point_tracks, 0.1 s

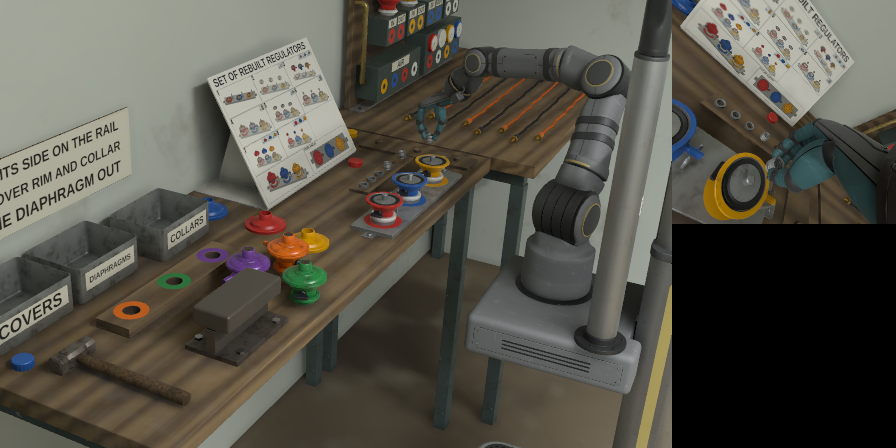R 213 -202 2180, -4 90 43, -79 -29 54, 11, tips 13 27 104, 20 50 105, 5 50 105. Base. Camera 850, 4 -90 -42
0: (433.4, 82.5, 2.128)
1: (434.8, 135.3, 2.171)
2: (423.4, 132.1, 2.188)
3: (0.013, 0.027, 0.104)
4: (0.020, 0.050, 0.105)
5: (0.005, 0.050, 0.105)
base: (0.000, 0.000, 0.000)

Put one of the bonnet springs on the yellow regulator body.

0: (437.2, 89.9, 2.124)
1: (436.6, 142.2, 2.170)
2: (429.1, 140.1, 2.180)
3: (0.014, 0.042, 0.099)
4: (0.019, 0.042, 0.102)
5: (0.005, 0.042, 0.102)
